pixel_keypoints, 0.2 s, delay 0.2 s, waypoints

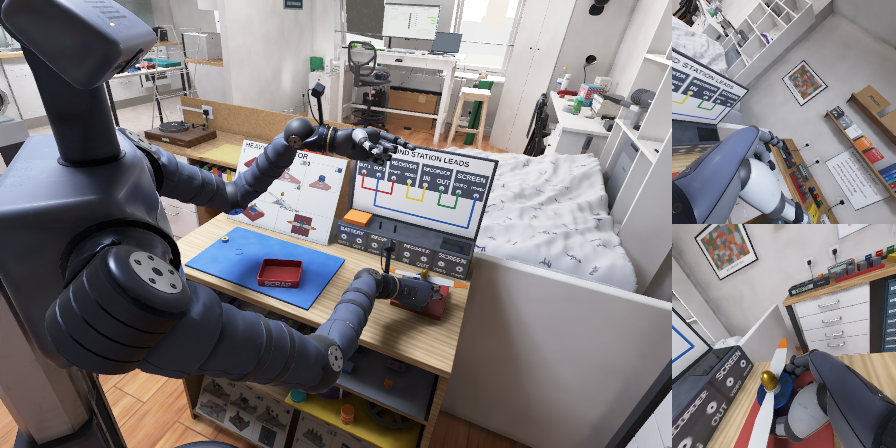R 244 174 1038, 35 9 93, 89 27 -37, 51, tips 15 12 124, 24 77 125, 6 78 125, -10 40 59, -21 40 53. L 124 -156 780, 65 45 -61, -75 24 -62, 65, tips 15 8 124, 16 -100 125, 6 -44 75, -10 -40 66, -22 -39 60. Camera 712, 5 -86 -51

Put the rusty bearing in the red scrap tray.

R581582485577575484596584489t501520497i499490498m500490497r500501499l500501498 L526399549555438580570431555t500479500i500521500m500500500r500500500l500500501
